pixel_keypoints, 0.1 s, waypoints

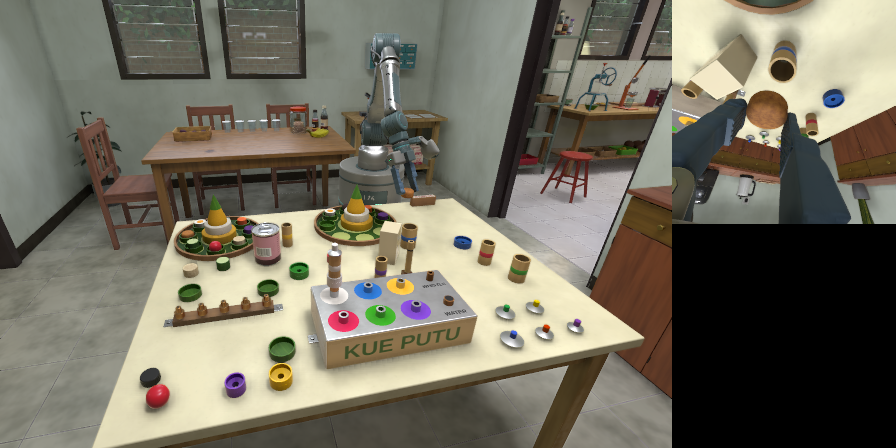R 285 -128 1293, 29 96 2, 88 -27 39, 46. Base. Camera 694, 1 -89 -45

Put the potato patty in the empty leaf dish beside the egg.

R541395524545444527556438527 B500499500
